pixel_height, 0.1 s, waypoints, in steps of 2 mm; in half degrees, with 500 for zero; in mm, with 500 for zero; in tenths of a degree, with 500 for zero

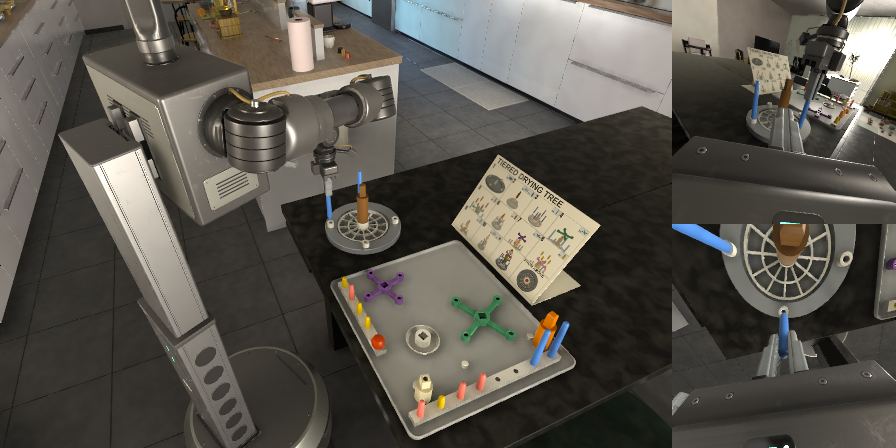R -66 778 1115, 0 100 0, 33 0 -94, 12. L -187 766 1269, 88 0 -47, -47 0 -88, 0. Base. Camera 1753, -3 64 77, 100 5 0

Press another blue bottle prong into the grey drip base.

R327190487501500500488 L293163494500500501501 B500500500
